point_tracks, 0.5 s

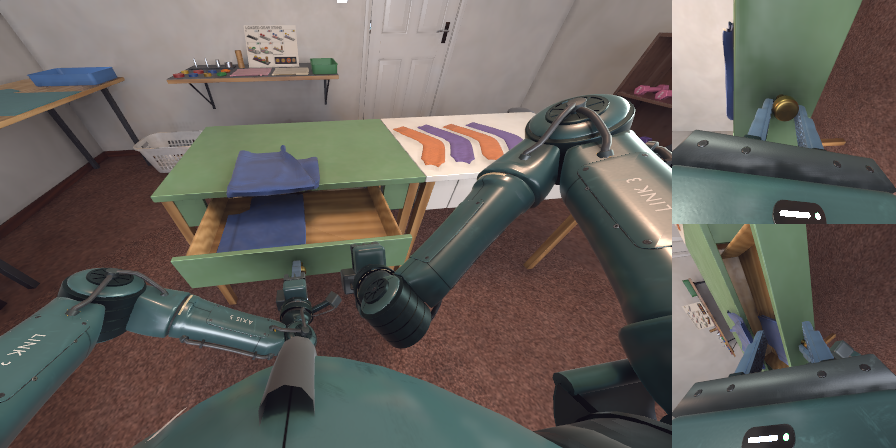R 44 81 464, -11 -8 99, 9 99 10, 50. L -102 126 599, -14 -47 87, 4 88 48, 32. Base. Head -9 43. Camera 551, 0 -73 -68
0: (372.4, 282.4, 0.345)
1: (354.9, 245.7, 0.461)
2: (357.7, 278.6, 0.467)
10: (296.1, 305.5, 0.494)
11: (297.9, 277.3, 0.611)
12: (295.6, 262.4, 0.586)
base: (0.000, 0.000, 0.000)
head: (-0.149, 0.752)

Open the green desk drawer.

0: (372.5, 282.5, 0.345)
1: (354.9, 245.7, 0.460)
2: (357.8, 278.6, 0.467)
10: (296.5, 319.5, 0.473)
11: (298.0, 283.3, 0.582)
12: (297.1, 277.4, 0.573)
